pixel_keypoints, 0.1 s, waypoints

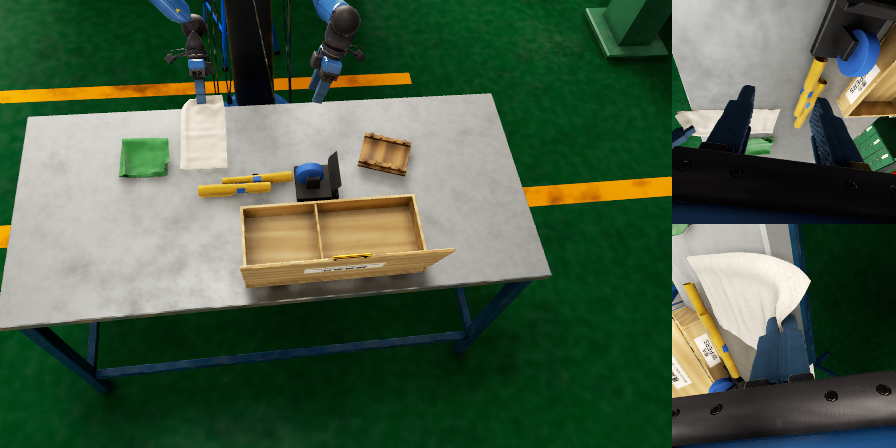R -430 -396 1820, 5 97 22, -14 -21 97, 3. L -56 -373 1617, -36 69 63, 19 72 -67, 54. Base. Camera 2312, 8 -48 -88

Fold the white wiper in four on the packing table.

R361253491365311493365311488 L494248500482314500477292500 B500499500
